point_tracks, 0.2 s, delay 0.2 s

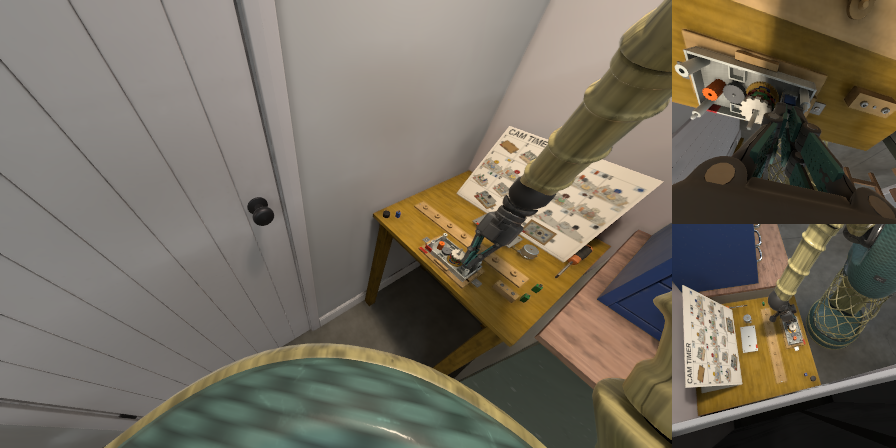R 403 104 664, -30 79 54, 52 60 -60, 6. Camera 1413, 0 -70 -72
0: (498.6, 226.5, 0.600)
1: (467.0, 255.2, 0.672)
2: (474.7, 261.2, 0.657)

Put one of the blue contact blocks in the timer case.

0: (500.0, 225.8, 0.596)
1: (465.9, 253.0, 0.672)
2: (478.1, 262.6, 0.648)
